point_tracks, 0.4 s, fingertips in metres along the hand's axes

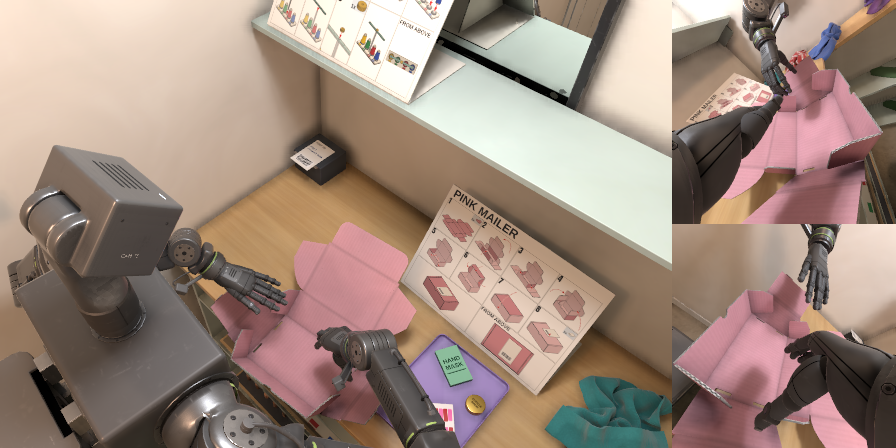R -5 291 1164, 0 65 76, -65 -58 50, 81, tips 13 -10 103, 18 90 104, 3 89 105, -11 90 102, -24 88 86. L -197 184 1245, 20 67 71, -94 -8 33, 24, tips 48 -87 63, 22 -118 85, 4 -129 86, -14 -119 85, -34 -104 71. Base. Camera 2052, 0 -64 -77
0: (332.6, 331.5, 1.073)
1: (348.3, 376.8, 1.139)
2: (317.8, 343.5, 1.189)
3 thumb: (0.013, -0.010, 0.103)
4 index: (0.018, 0.090, 0.104)
5 middle: (0.003, 0.089, 0.105)
6 ring: (-0.011, 0.090, 0.102)
7 little: (-0.024, 0.088, 0.086)
10: (230.8, 271.6, 1.159)
11: (239.8, 302.7, 1.252)
12: (257.0, 305.1, 1.238)
13 thumb: (0.048, -0.087, 0.063)
14 index: (0.022, -0.118, 0.085)
15 middle: (0.004, -0.129, 0.086)
16 ring: (-0.014, -0.119, 0.085)
17 little: (-0.034, -0.104, 0.071)
base: (0.000, 0.000, 0.000)

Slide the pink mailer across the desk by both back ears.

0: (332.6, 331.6, 1.073)
1: (348.3, 376.9, 1.139)
2: (317.8, 343.5, 1.189)
7 little: (-0.024, 0.089, 0.085)
10: (230.7, 271.7, 1.159)
11: (229.2, 301.3, 1.261)
12: (267.9, 306.7, 1.229)
13 thumb: (0.015, 0.009, 0.104)
14 index: (0.017, -0.089, 0.104)
15 middle: (0.004, -0.092, 0.105)
16 ring: (-0.010, -0.092, 0.102)
17 little: (-0.024, -0.090, 0.085)
